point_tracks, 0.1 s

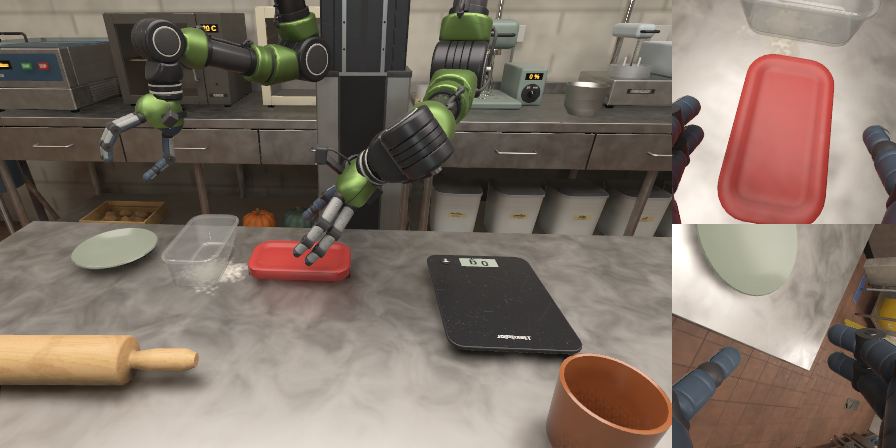R -398 -115 768, -52 85 -3, -58 -38 -72, 65, tips 0 -42 146, 12 40 146, -12 40 146. L -45 12 657, -67 67 31, -3 -45 89, 120, tips 0 69 145, 12 -68 146, -12 -68 146. Camera 387, 0 -89 -46
0: (161.9, 110.7, 0.771)
1: (148.8, 173.6, 0.798)
2: (106.9, 152.1, 0.737)
3: (0.000, -0.042, 0.146)
4: (0.012, 0.040, 0.146)
5: (-0.012, 0.040, 0.146)
10: (357.7, 178.9, 0.620)
11: (308.6, 212.4, 0.720)
12: (306.2, 252.1, 0.594)
13: (0.000, 0.069, 0.145)
14: (0.012, -0.068, 0.146)
15: (-0.012, -0.068, 0.146)

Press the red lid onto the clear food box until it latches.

0: (161.8, 110.8, 0.771)
1: (148.8, 173.8, 0.798)
2: (106.7, 152.3, 0.737)
5: (-0.012, 0.041, 0.146)
10: (350.4, 198.4, 0.629)
11: (305.9, 228.8, 0.729)
12: (298.2, 268.1, 0.615)
13: (0.000, 0.059, 0.147)
14: (0.012, -0.061, 0.148)
15: (-0.012, -0.061, 0.148)
